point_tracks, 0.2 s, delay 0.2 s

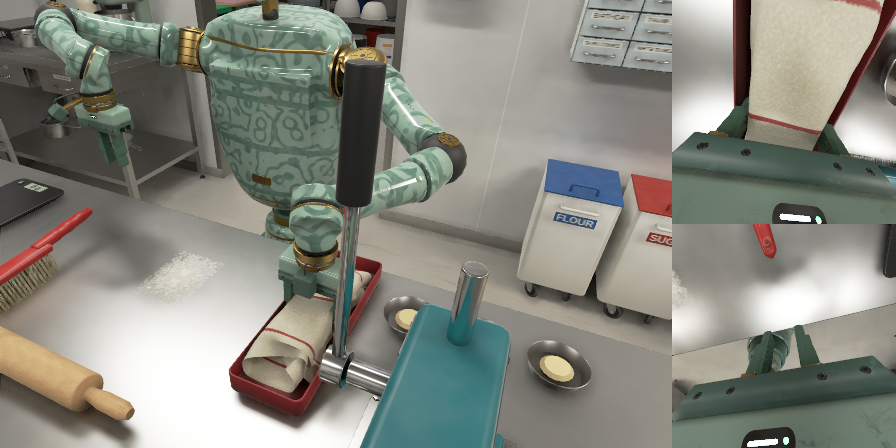R -489 -146 1005, -1 82 57, -90 -26 35, 30. L -38 156 780, -5 83 56, 90 27 -33, 78. Base. Camera 592, 2 -84 -55
0: (100.0, 105.5, 0.936)
1: (123.8, 160.0, 0.996)
2: (107.5, 155.4, 1.014)
10: (314.4, 258.5, 0.713)
11: (338.4, 322.9, 0.764)
12: (288.2, 303.7, 0.796)
base: (0.000, 0.000, 0.000)

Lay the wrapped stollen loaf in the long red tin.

0: (100.1, 105.3, 0.937)
1: (123.8, 159.8, 0.996)
2: (107.5, 155.3, 1.014)
10: (312.2, 259.3, 0.717)
11: (342.0, 324.8, 0.763)
12: (284.3, 304.0, 0.802)
